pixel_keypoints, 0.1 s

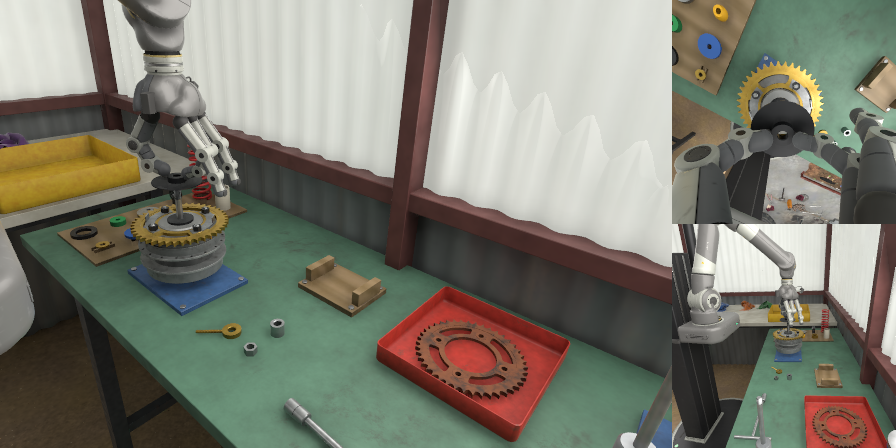R -285 -88 790, -4 90 43, 98 12 -16, 23, tips 0 -26 158, 30 95 176, 0 21 161, -30 95 176. Base. Camera 1243, 5 -90 -44

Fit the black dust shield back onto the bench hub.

R333335513334432512348435515t500508496i500500500m500487493r500500500 B500500500
